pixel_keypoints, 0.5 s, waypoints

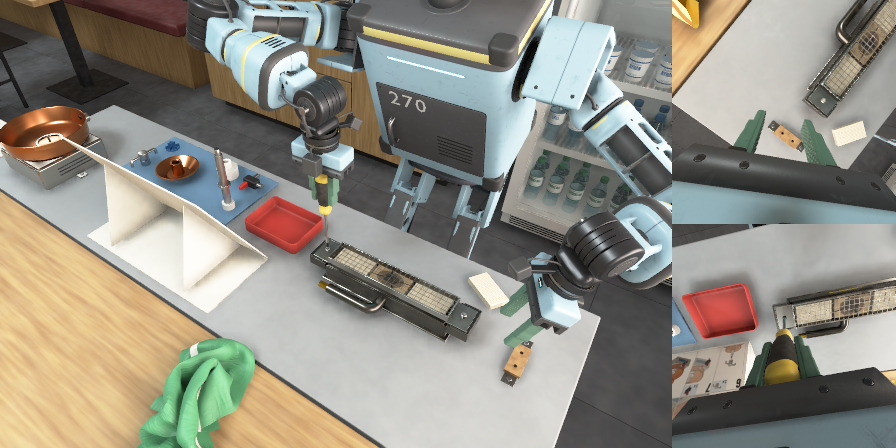R -23 -57 963, 2 75 67, 84 34 -41, 29. L 287 165 783, -36 65 67, 15 -67 73, 51. Base. Camera 802, -1 -74 -67

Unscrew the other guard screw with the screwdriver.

R485381501489452498487462504 L722586501 B500500500
